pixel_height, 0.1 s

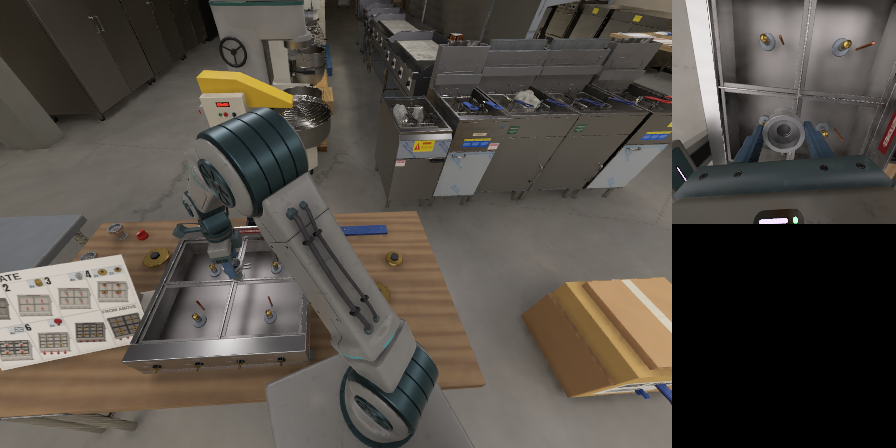R -292 600 409, 2 100 -9, -23 9 97, 56. Base. Head -21 46. Camera 855, 0 72 69, 100 0 0

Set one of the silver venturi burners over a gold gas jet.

R216272253502457504490 B500500500
